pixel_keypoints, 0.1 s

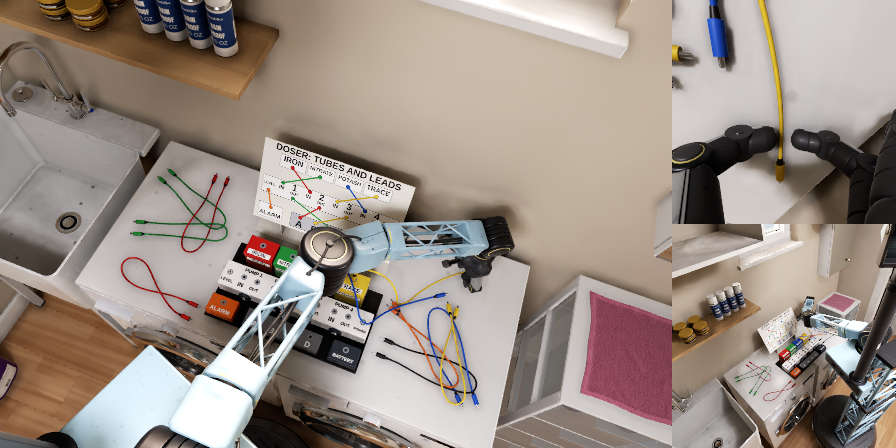R 377 140 1529, -6 39 92, -23 -90 37, 13, tips 0 -19 158, 30 118 162, 0 17 160, -30 119 162. Base. Camera 1401, 5 -48 -88

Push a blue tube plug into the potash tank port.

R637549500626578499623559501t500499500i500507493m500501500r500506495 B500500500
